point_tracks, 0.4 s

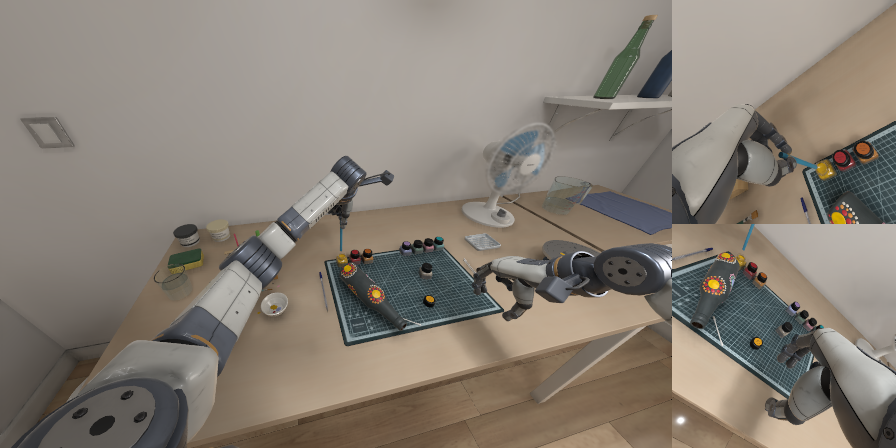R 328 160 466, 0 82 57, -30 -55 78, 50, tips 15 14 124, 24 79 125, 6 79 125, -10 40 66, -21 39 60. L 18 -4 672, 1 82 57, 23 55 -80, 0, tips 15 -37 124, 16 -56 125, 7 -44 67, -10 -42 60, -22 -41 54. Camera 543, 0 -83 -56
0: (520.7, 257.6, 0.397)
1: (508.2, 314.4, 0.438)
2: (479.6, 286.9, 0.493)
3: (0.015, 0.014, 0.124)
4: (0.024, 0.079, 0.125)
5: (0.006, 0.079, 0.125)
6: (-0.010, 0.040, 0.066)
7: (-0.021, 0.039, 0.060)
10: (341.3, 184.9, 0.604)
11: (342.0, 223.5, 0.664)
12: (340.3, 219.9, 0.680)
13: (0.015, -0.037, 0.124)
14: (0.016, -0.056, 0.125)
15: (0.007, -0.044, 0.067)
16: (-0.010, -0.042, 0.060)
17: (-0.022, -0.041, 0.054)

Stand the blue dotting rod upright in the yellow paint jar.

0: (520.8, 257.6, 0.397)
1: (508.3, 314.5, 0.438)
2: (479.7, 287.0, 0.493)
4: (0.023, 0.080, 0.125)
5: (0.006, 0.080, 0.125)
7: (-0.021, 0.039, 0.059)
10: (342.5, 193.2, 0.613)
11: (342.7, 229.6, 0.678)
12: (341.1, 225.7, 0.693)
13: (0.016, -0.042, 0.123)
14: (0.017, -0.052, 0.124)
15: (0.006, -0.044, 0.066)
17: (-0.021, -0.041, 0.054)
